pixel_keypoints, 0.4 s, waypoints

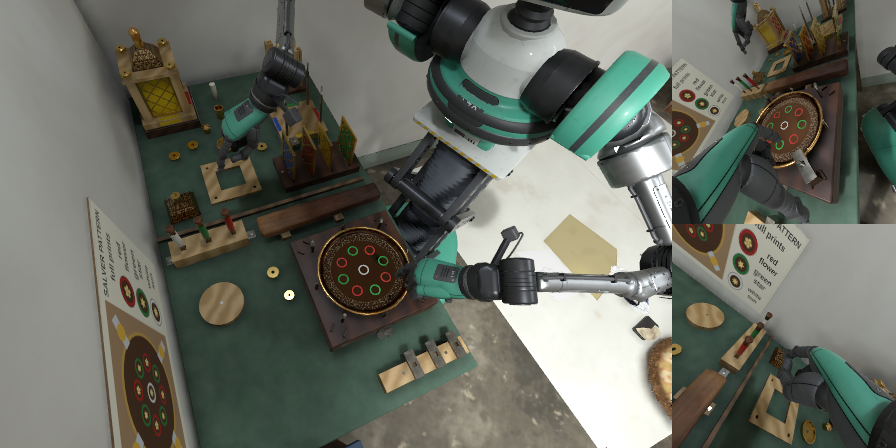R -203 -154 782, -7 49 87, -92 30 -25, 0, tips 33 78 95, 28 110 121, 5 40 64, -10 37 58, -22 37 54. L 184 132 727, -6 50 86, 90 41 -18, 69, tips 15 11 123, 15 -104 124, 6 -44 74, -10 -41 66, -21 -39 60. Base. Camera 805, 8 -50 -86

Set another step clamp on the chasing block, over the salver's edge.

R402338500416396501405401499t500499501i500500500m500500500r500500500l500500500 L610628419604681417573627443t500500500i500500501m500500500l500500500 B500500500
